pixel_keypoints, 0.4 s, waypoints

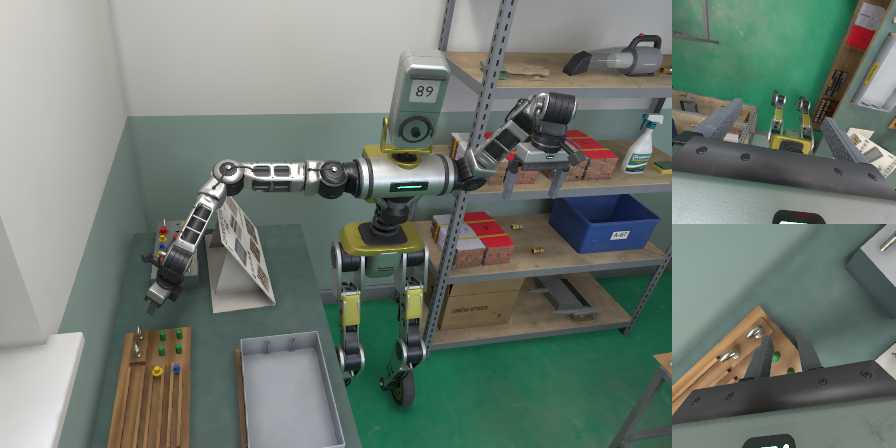R -503 229 1411, -48 65 59, 29 -52 80, 32. L 453 -71 1177, -7 83 56, -97 6 -21, 110. Base. Camera 1109, 7 -83 -56

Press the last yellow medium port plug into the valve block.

R334652425315705420323682423 L707383500 B500500500
